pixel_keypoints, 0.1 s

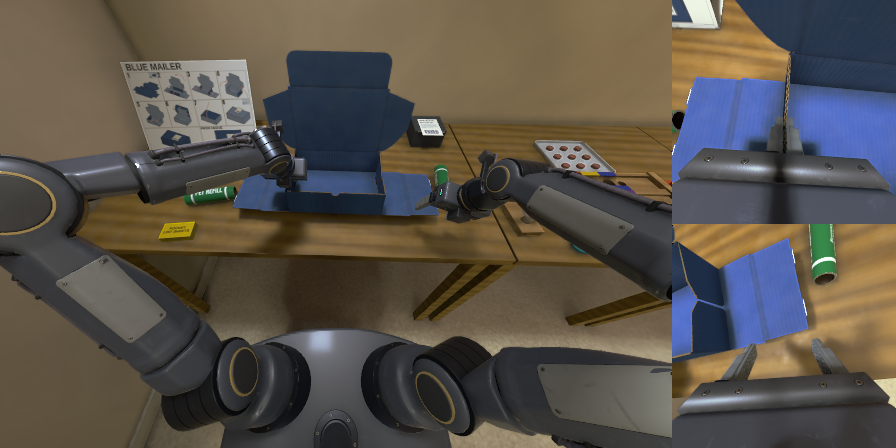R 257 -34 582, -17 16 97, 95 29 12, 80. L -128 -137 663, 2 2 100, 100 3 -2, 2. Base. Head 0 53. Camera 542, 0 -60 -80

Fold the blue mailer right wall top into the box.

R629491517584493530622496508 L446413502459429502454429501 B500500500
